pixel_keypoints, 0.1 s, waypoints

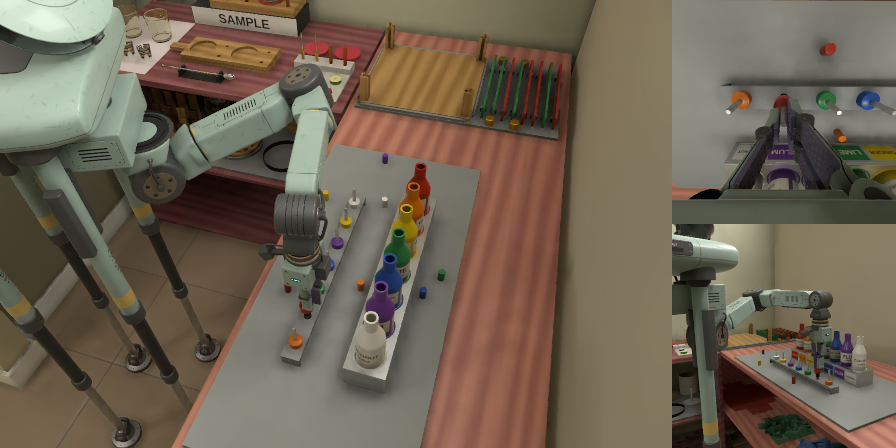R -54 150 1058, 4 67 74, 31 -71 63, 7. Base. Camera 981, -4 -67 -74

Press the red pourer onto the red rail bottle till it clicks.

R471533483475597487478586483 B501500500
